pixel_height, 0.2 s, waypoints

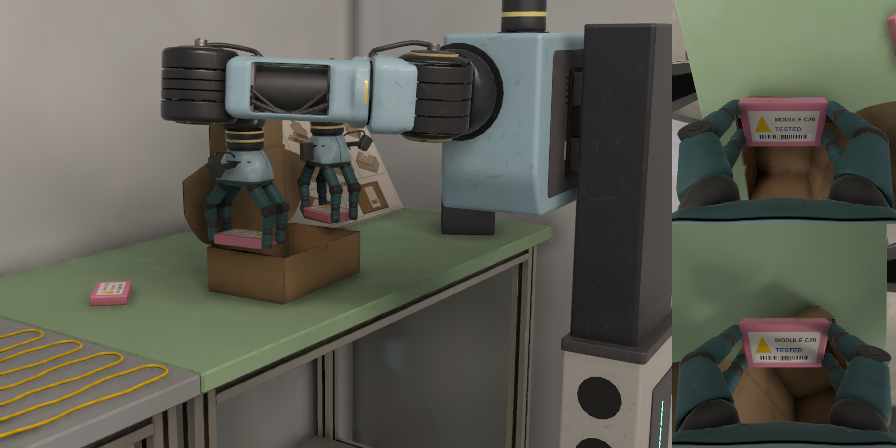R -14 309 1627, 2 100 1, 53 0 -85, 83, tips 18 -49 131, 19 50 131, -19 50 132, -19 -49 132. L -141 309 1421, -1 100 -2, -87 0 49, 83, tips 18 49 131, 19 -50 132, -19 -50 132, -19 50 132. Base. Camera 417, 0 20 98, 100 0 0

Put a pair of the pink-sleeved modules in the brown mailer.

R312213105500456500485t500526499i500458495m500458495r500540495 L261229105501504500486t500473498i500543495m500543495r500458495 B500500500
